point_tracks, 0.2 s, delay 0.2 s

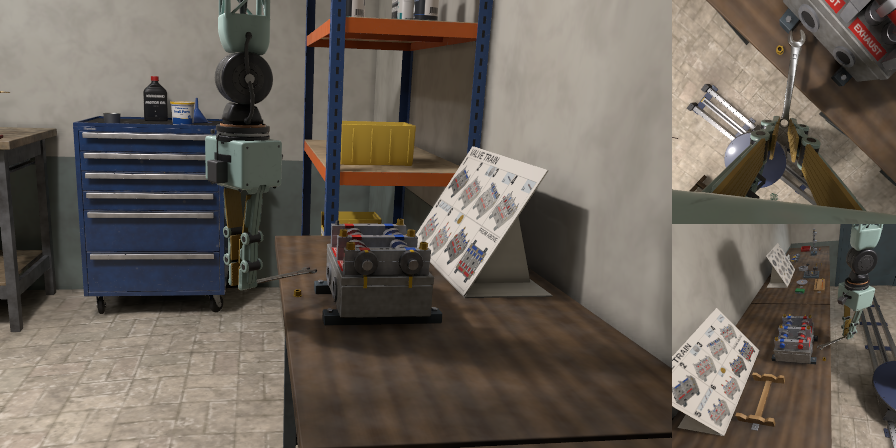R -166 88 1088, -4 97 23, 67 19 -72, 18. Base. Camera 427, 3 -97 -23
0: (242.0, 206.7, 1.061)
1: (235.9, 270.0, 1.102)
2: (247.8, 275.4, 1.075)
base: (0.000, 0.000, 0.000)

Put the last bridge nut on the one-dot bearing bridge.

0: (241.3, 197.6, 1.057)
1: (238.5, 262.7, 1.092)
2: (244.8, 265.4, 1.078)
